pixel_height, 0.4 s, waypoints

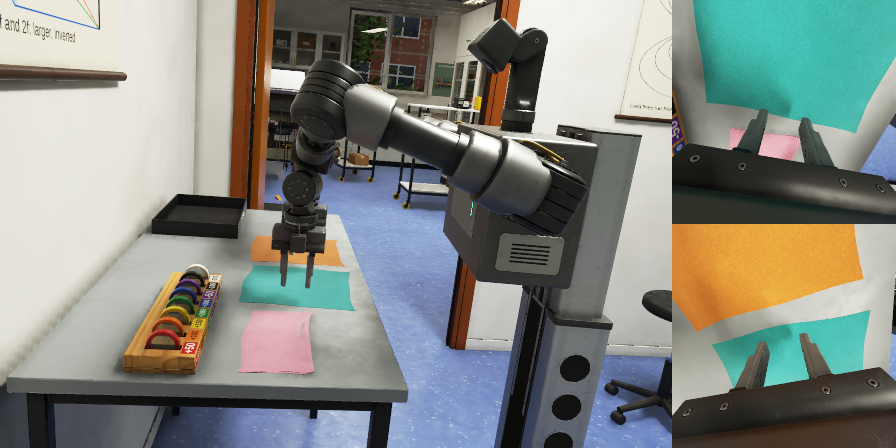R -52 412 1323, 0 100 0, 100 0 1, 41. L -51 412 1098, 0 100 0, 100 0 1, 42. Base. Camera 464, 2 25 97, 100 -9 0

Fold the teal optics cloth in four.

R301264014501498499500 L297296015500499500500
